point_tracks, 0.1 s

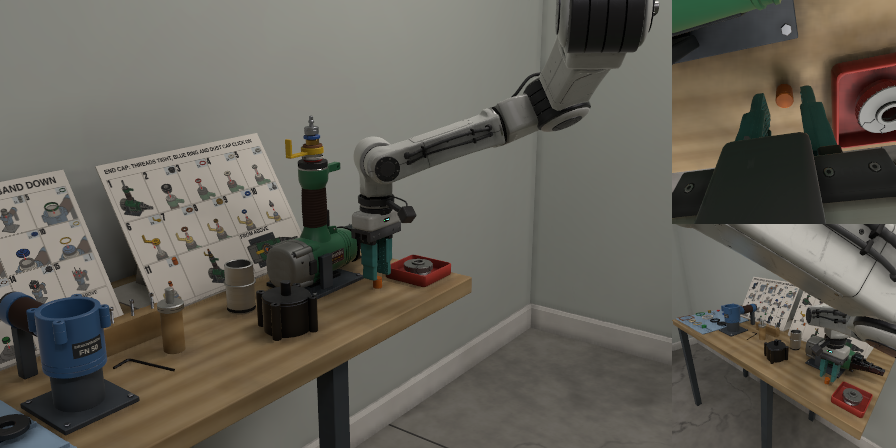R 80 91 1540, 3 96 28, 66 -22 72, 32. Camera 555, -3 -96 -28
0: (375.2, 210.4, 1.507)
1: (367.6, 272.9, 1.521)
2: (384.2, 265.8, 1.559)

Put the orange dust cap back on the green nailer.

0: (375.4, 218.1, 1.511)
1: (367.7, 280.3, 1.526)
2: (384.2, 273.1, 1.563)
